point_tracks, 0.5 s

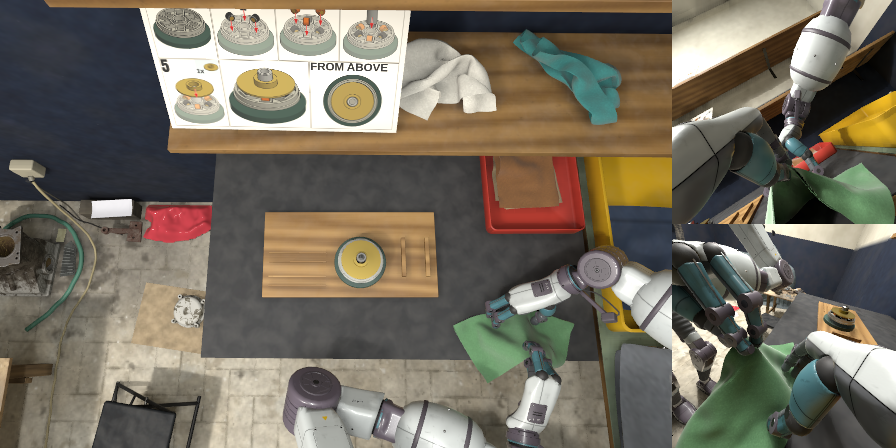R 437 232 1161, -1 57 82, -100 0 -1, 75, tips 21 10 153, 30 106 155, 6 106 155. L 439 286 1065, 16 -59 79, -13 78 61, 0, tips 18 -48 154, 27 -64 155, 6 -64 154. Base. Camera 1209, 0 -26 -97
0: (532.1, 296.7, 1.062)
1: (534.7, 318.8, 1.161)
2: (495.5, 318.8, 1.160)
3: (0.021, 0.010, 0.153)
4: (0.030, 0.106, 0.155)
5: (0.006, 0.106, 0.155)
10: (542.5, 399.2, 0.970)
11: (530.8, 354.5, 1.071)
12: (534.2, 348.9, 1.059)
13: (0.018, -0.048, 0.154)
14: (0.027, -0.064, 0.155)
15: (0.006, -0.064, 0.154)
base: (0.000, 0.000, 0.000)

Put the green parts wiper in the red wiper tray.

0: (531.9, 296.8, 1.066)
1: (532.9, 318.7, 1.165)
2: (496.9, 318.8, 1.164)
3: (0.021, 0.015, 0.153)
4: (0.030, 0.102, 0.155)
5: (0.006, 0.102, 0.155)
10: (542.5, 399.3, 0.970)
11: (530.8, 354.6, 1.071)
12: (534.2, 349.0, 1.059)
13: (0.024, -0.075, 0.145)
14: (0.028, -0.046, 0.149)
15: (0.007, -0.057, 0.151)
